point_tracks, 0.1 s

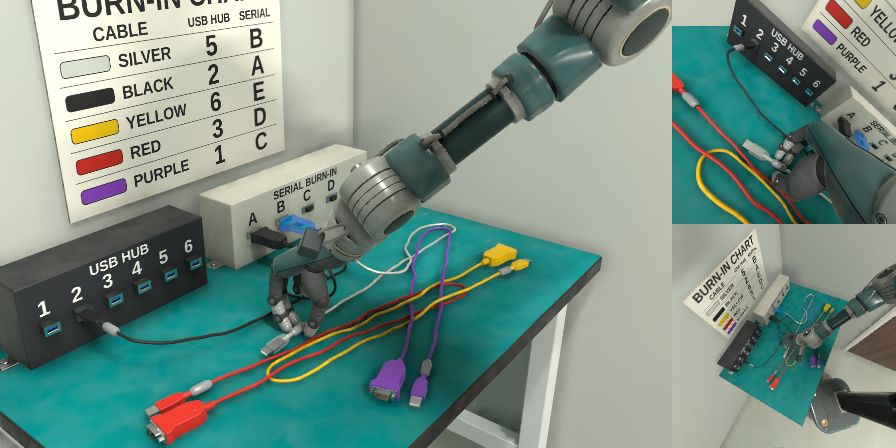R -46 130 887, -1 92 39, -80 -24 55, 16, tips 15 32 124, 24 63 125, 6 63 125, -10 40 66, -21 39 60. Base. Camera 486, 0 -92 -40
0: (298.8, 238.5, 0.840)
1: (310.4, 327.4, 0.877)
2: (288.9, 318.5, 0.896)
3: (0.015, 0.032, 0.124)
4: (0.024, 0.063, 0.125)
5: (0.006, 0.063, 0.125)
6: (-0.010, 0.040, 0.066)
7: (-0.021, 0.039, 0.060)
base: (0.000, 0.000, 0.000)

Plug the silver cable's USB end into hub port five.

0: (299.6, 240.2, 0.841)
1: (311.7, 329.1, 0.877)
2: (289.5, 319.9, 0.898)
3: (0.015, 0.031, 0.125)
4: (0.023, 0.063, 0.126)
5: (0.006, 0.062, 0.125)
6: (-0.011, 0.040, 0.066)
